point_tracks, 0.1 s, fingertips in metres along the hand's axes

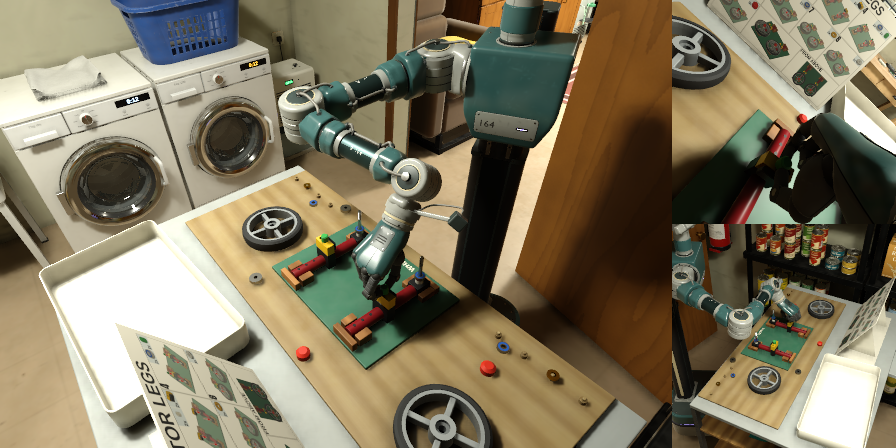R 87 130 815, 5 77 63, -71 47 -52, 3, tips 18 33 106, 18 58 108, 7 45 63, -10 43 56, -22 42 51. Base. Camera 703, -5 -77 -64
0: (382.2, 244.8, 0.739)
1: (384.9, 288.3, 0.822)
2: (376.8, 295.2, 0.809)
3 thumb: (0.018, 0.033, 0.106)
4 index: (0.018, 0.058, 0.108)
5 middle: (0.007, 0.045, 0.063)
6 ring: (-0.010, 0.043, 0.056)
7 little: (-0.022, 0.042, 0.051)
base: (0.000, 0.000, 0.000)

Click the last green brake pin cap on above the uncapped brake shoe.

0: (382.7, 246.8, 0.742)
1: (384.8, 290.3, 0.824)
2: (377.8, 296.2, 0.813)
3 thumb: (0.018, 0.037, 0.104)
4 index: (0.020, 0.049, 0.104)
5 middle: (0.007, 0.044, 0.063)
6 ring: (-0.010, 0.042, 0.056)
7 little: (-0.021, 0.041, 0.051)
